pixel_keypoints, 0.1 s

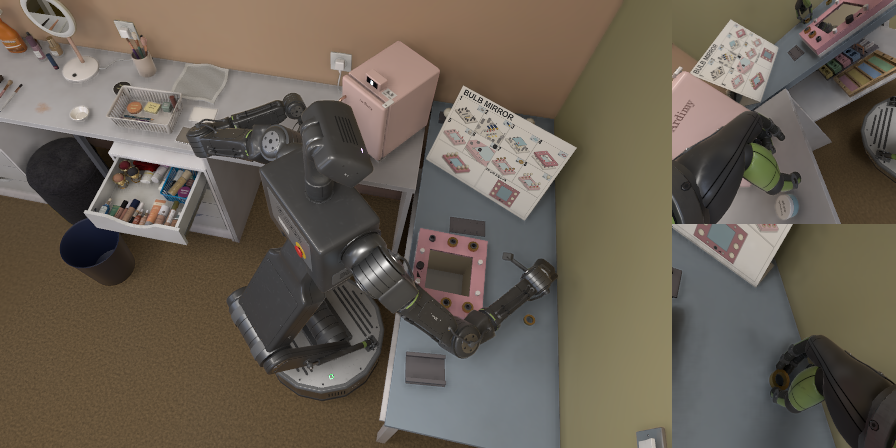R 628 176 1537, 2 47 88, 73 -61 31, 27, tips 15 25 124, 23 66 125, 6 67 125, -10 40 62, -21 39 56. L -29 -249 1637, 0 50 87, -99 -9 5, 37, tips 15 -12 124, 15 -82 125, 6 -44 74, -9 -41 66, -21 -39 60. Base. Camera 1441, 0 -49 -87

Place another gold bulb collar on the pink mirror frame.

R705557498689583499694573496t500509498i499496499m500495499r500500498l500500498 L490357500t500500500m500500500r500500500l500500500 B500500500
